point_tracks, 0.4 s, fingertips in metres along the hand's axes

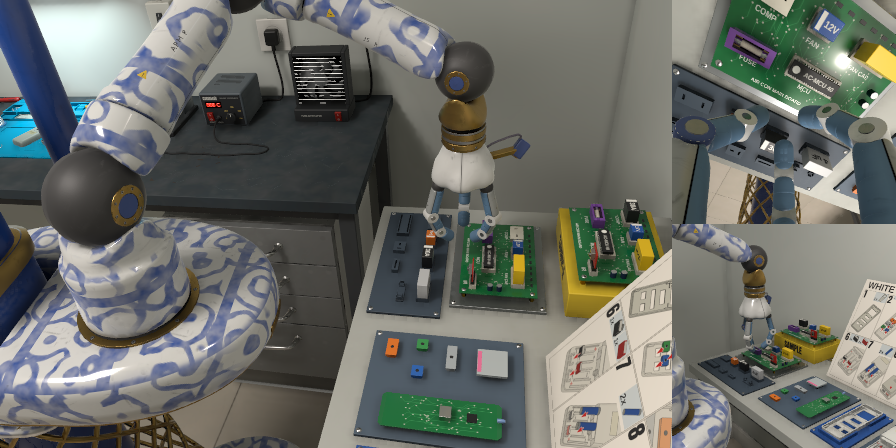R 193 6 904, 12 79 60, -23 61 -76, 29, tips 0 -23 146, 19 11 146, -19 11 147. Base. Camera 629, -11 -80 -59
0: (462.3, 159.3, 0.832)
1: (462.7, 217.2, 0.922)
2: (460.5, 236.9, 0.885)
3 thumb: (0.000, -0.023, 0.146)
4 index: (0.019, 0.011, 0.146)
5 middle: (-0.019, 0.011, 0.147)
base: (0.000, 0.000, 0.000)

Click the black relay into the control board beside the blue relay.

0: (426.3, 170.3, 0.850)
1: (428.7, 231.2, 0.930)
2: (426.9, 241.0, 0.912)
3 thumb: (0.000, -0.015, 0.144)
4 index: (0.010, 0.006, 0.142)
5 middle: (-0.009, 0.006, 0.143)
